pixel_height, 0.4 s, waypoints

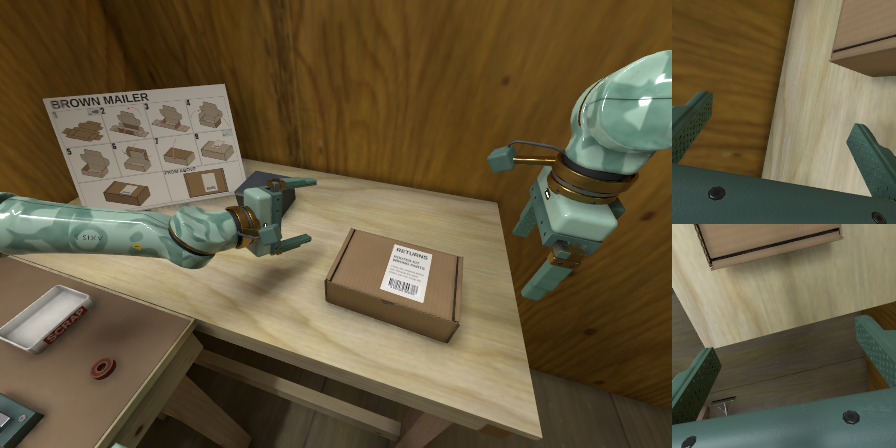R 276 295 252, 1 100 1, 35 -2 94, 110. L -58 340 408, 71 30 64, -12 94 -32, 110. Base. Head 16 42. Camera 480, 0 68 74, 100 0 0

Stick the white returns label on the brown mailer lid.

done
